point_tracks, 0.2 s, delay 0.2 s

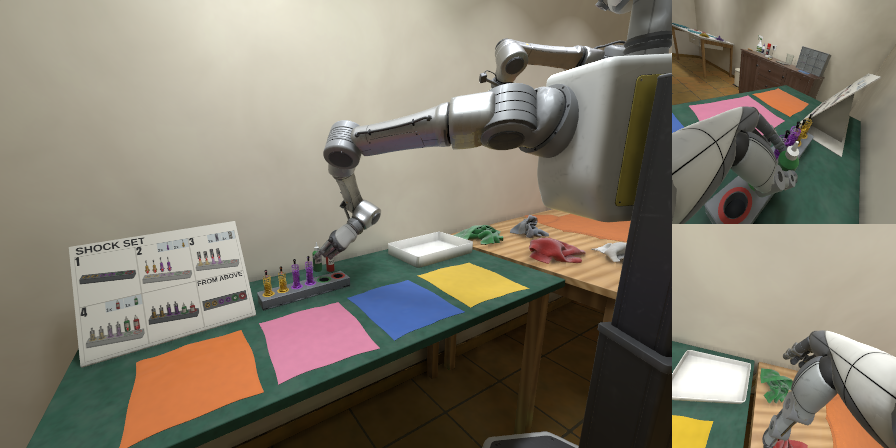R 529 -330 1082, 6 97 25, -6 -25 97, 104, tips 9 -10 133, 25 112 135, 7 113 135, -11 113 131. L -62 106 1052, -71 62 32, 20 -26 95, 15, tips 15 -29 134, 17 -70 135, 7 -49 67, -11 -46 60. Base. Camera 482, -6 -97 -25
0: (484.8, 95.0, 1.052)
1: (492.3, 130.1, 1.022)
2: (473.9, 131.7, 1.142)
3: (0.009, -0.010, 0.133)
4: (0.025, 0.112, 0.135)
5: (0.007, 0.113, 0.135)
6: (-0.011, 0.113, 0.131)
10: (342.0, 232.2, 1.013)
11: (318.4, 251.6, 1.068)
12: (315.8, 255.1, 1.035)
13: (0.015, -0.029, 0.134)
14: (0.017, -0.070, 0.135)
15: (0.007, -0.049, 0.067)
16: (-0.011, -0.046, 0.060)
base: (0.000, 0.000, 0.000)

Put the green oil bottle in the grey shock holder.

0: (484.7, 95.0, 1.052)
1: (492.2, 130.0, 1.022)
2: (473.8, 131.6, 1.142)
10: (347.0, 234.9, 0.992)
11: (322.2, 255.4, 1.040)
12: (320.7, 257.5, 1.020)
13: (0.016, -0.038, 0.131)
14: (0.018, -0.060, 0.132)
15: (0.007, -0.049, 0.068)
16: (-0.012, -0.046, 0.060)
